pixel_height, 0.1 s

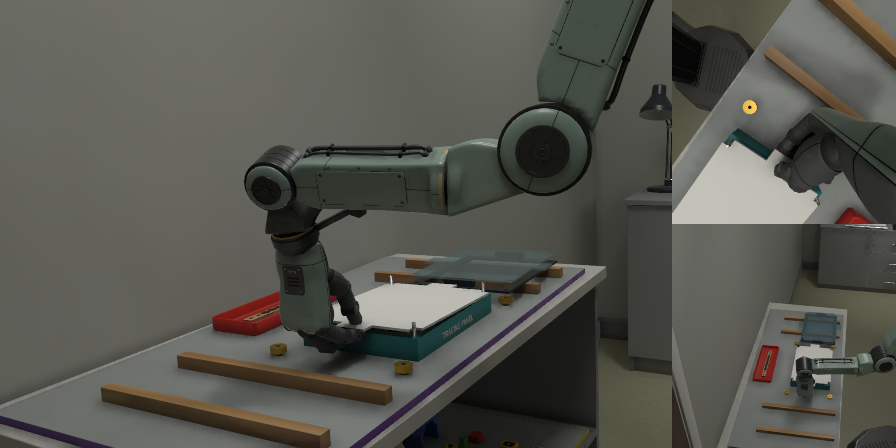R 5 309 1072, 47 55 69, -31 83 -46, 0, tips 19 48 147, 30 65 150, 8 65 149, -13 40 81. Base. Camera 370, -1 15 99, 100 6 0

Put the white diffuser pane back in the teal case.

R352329053499500501500t508546473i495474487m498477485r500500500 B500500500
